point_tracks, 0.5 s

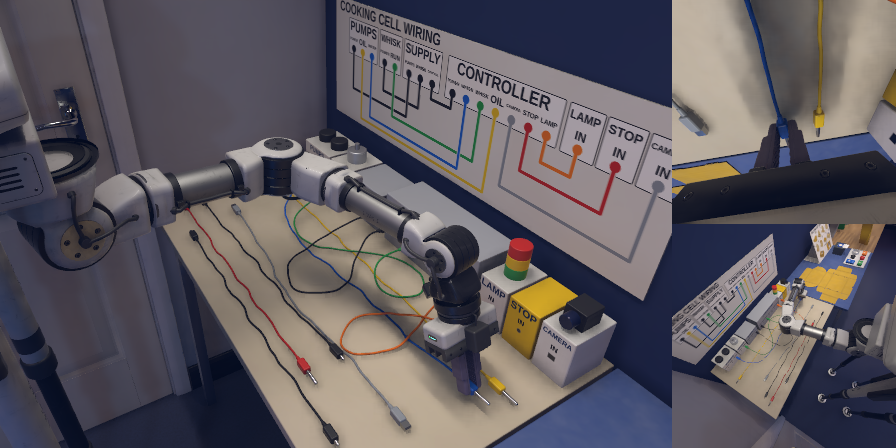R 209 249 850, 20 94 30, 83 -32 46, 13. Base. Camera 715, 0 -83 -56
0: (458.1, 313.9, 0.815)
1: (460.3, 386.1, 0.843)
2: (475.3, 376.6, 0.858)
base: (0.000, 0.000, 0.000)

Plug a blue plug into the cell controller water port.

0: (425.7, 261.1, 0.831)
1: (439.5, 328.7, 0.868)
2: (445.0, 321.4, 0.881)
